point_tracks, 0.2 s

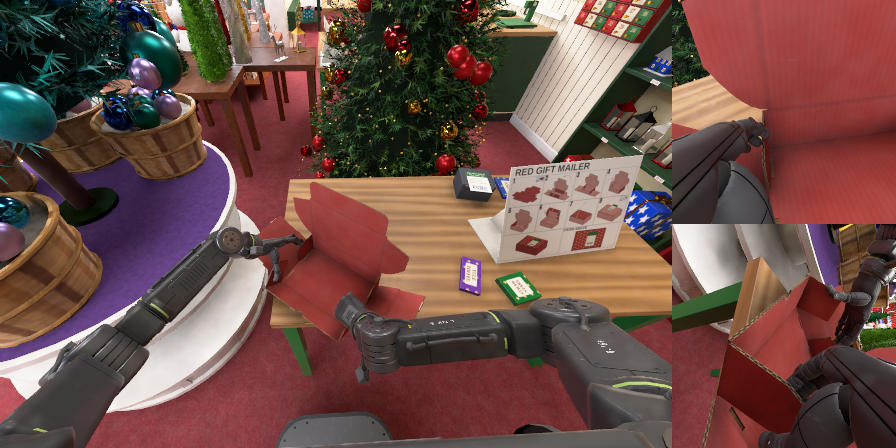R 47 228 633, 31 28 91, -82 -40 40, 23, tips 13 21 104, 17 56 105, 4 56 105, -10 57 102, -23 58 92. L -127 112 728, 51 75 41, -40 64 -65, 81, tips 13 32 89, 18 -110 89, 3 -111 91, -11 -111 87, -26 -105 71. Base. Head -3 49. Camera 688, 0 -66 -75
0: (339.9, 316.8, 0.524)
1: (361.1, 318.4, 0.624)
2: (346.7, 309.2, 0.641)
3: (0.013, 0.021, 0.104)
4: (0.017, 0.056, 0.105)
5: (0.004, 0.056, 0.105)
6: (-0.010, 0.057, 0.102)
7: (-0.023, 0.058, 0.092)
10: (265.2, 231.1, 0.678)
11: (281.8, 275.1, 0.695)
12: (299.9, 249.4, 0.761)
13: (0.013, 0.032, 0.089)
14: (0.018, -0.110, 0.089)
15: (0.003, -0.111, 0.091)
16: (-0.011, -0.111, 0.087)
17: (-0.026, -0.105, 0.071)
base: (0.000, 0.000, 0.000)
head: (-0.048, 0.850)

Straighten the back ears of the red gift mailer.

0: (339.1, 316.4, 0.524)
1: (359.5, 317.5, 0.626)
2: (347.1, 309.6, 0.641)
3: (0.013, 0.023, 0.104)
4: (0.017, 0.052, 0.105)
5: (0.004, 0.052, 0.105)
6: (-0.010, 0.052, 0.102)
7: (-0.023, 0.053, 0.092)
10: (266.0, 232.6, 0.685)
11: (281.6, 276.8, 0.697)
12: (299.6, 252.0, 0.766)
14: (0.006, -0.094, 0.096)
16: (-0.011, -0.111, 0.088)
17: (-0.026, -0.105, 0.069)
